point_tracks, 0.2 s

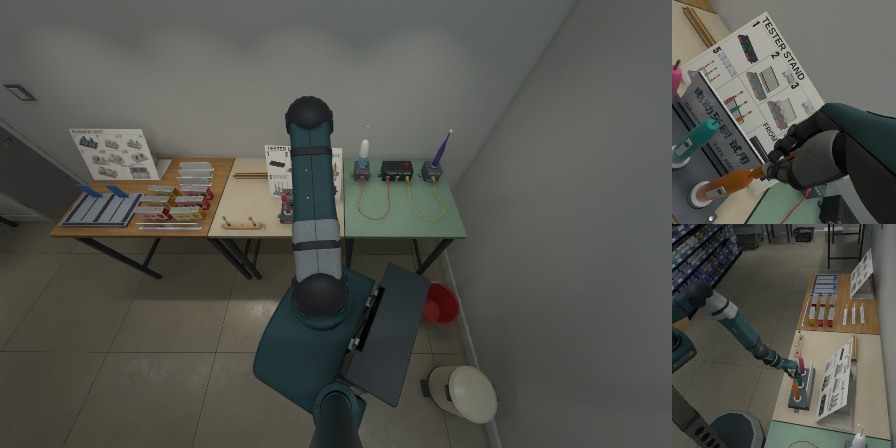R -86 -180 1058, 11 45 88, -23 -86 47, 0, tips 16 41 124, 24 55 125, 6 53 126. Base. Head -64 57. Camera 1055, 0 -54 -84
0: (311.8, 167.9, 0.952)
1: (317.2, 186.6, 1.054)
2: (316.4, 183.3, 1.063)
3: (0.016, 0.041, 0.124)
4: (0.024, 0.055, 0.125)
5: (0.006, 0.053, 0.126)
base: (0.000, 0.000, 0.000)
head: (-1.114, 1.002)

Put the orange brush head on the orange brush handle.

0: (311.7, 168.0, 0.952)
1: (317.2, 186.6, 1.054)
2: (316.4, 183.4, 1.063)
3: (0.015, 0.046, 0.123)
4: (0.024, 0.053, 0.125)
5: (0.006, 0.050, 0.124)
